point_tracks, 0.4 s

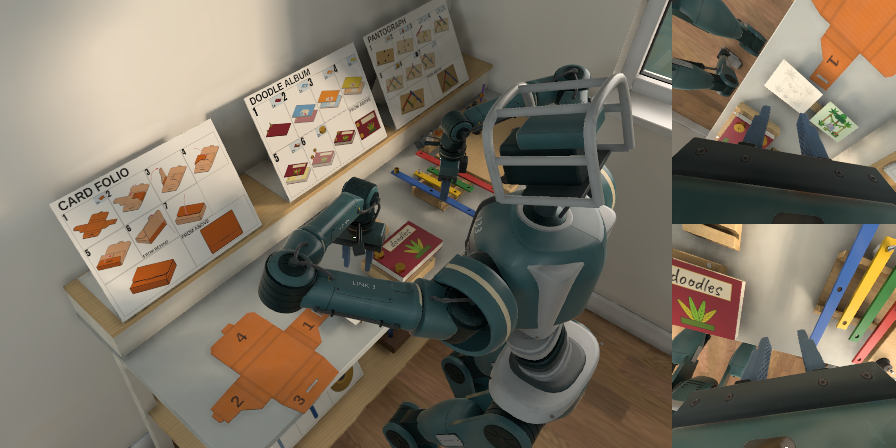R 293 -90 1569, -1 72 69, 20 -68 71, 38. L 50 90 1332, 0 72 69, -96 -18 19, 38. Base. Camera 1156, 1 -72 -69
0: (450.0, 153.9, 1.486)
1: (442.6, 196.5, 1.548)
2: (444.1, 182.8, 1.589)
10: (357.9, 224.5, 1.249)
11: (344.3, 259.6, 1.338)
12: (369.0, 264.6, 1.327)
base: (0.000, 0.000, 0.000)

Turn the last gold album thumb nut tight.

0: (450.0, 154.0, 1.486)
1: (442.6, 196.5, 1.548)
2: (444.1, 182.8, 1.589)
10: (349.6, 230.4, 1.243)
11: (336.1, 266.0, 1.330)
12: (361.2, 269.9, 1.322)
